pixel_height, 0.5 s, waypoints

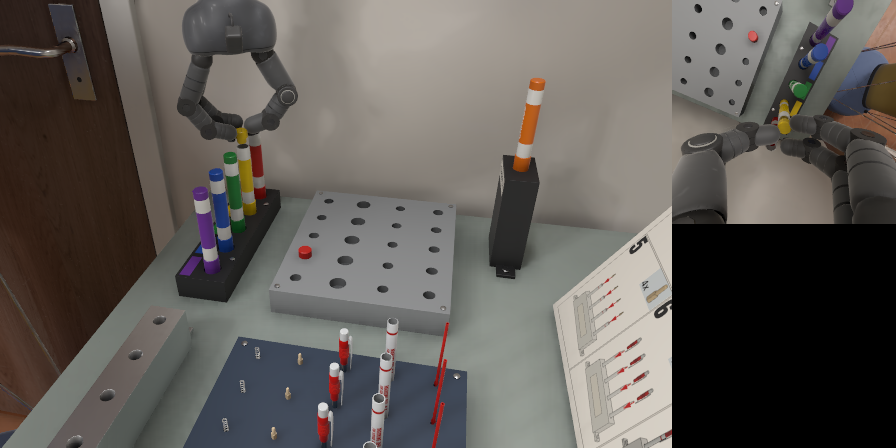R -129 302 687, 0 100 -1, -99 0 -17, 5, tips 0 -16 159, 15 16 161, -15 7 158. Camera 418, 0 55 84, 100 1 0

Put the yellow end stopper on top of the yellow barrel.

R241135112500500500495t500505498i500494497m500500500
